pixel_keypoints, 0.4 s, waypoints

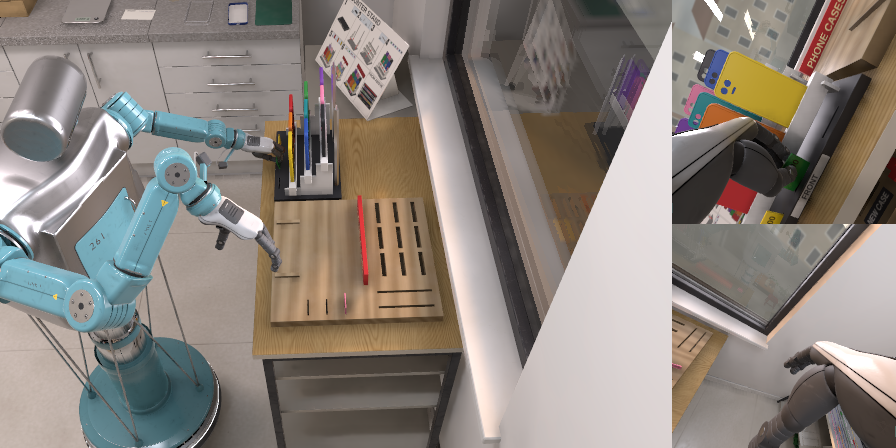R -166 55 1213, 1 67 75, 94 26 -24, 96, tips 15 -12 123, 21 106 124, 4 106 125. L -194 -213 2093, 42 33 85, -91 14 40, 0, tips 17 -42 121, 21 -56 123, 5 -54 123. Base. Camera 1466, 0 -67 -75

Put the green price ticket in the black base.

R404477500 L423373508439403504445401505t501493497i500505498m500504498 B500500500
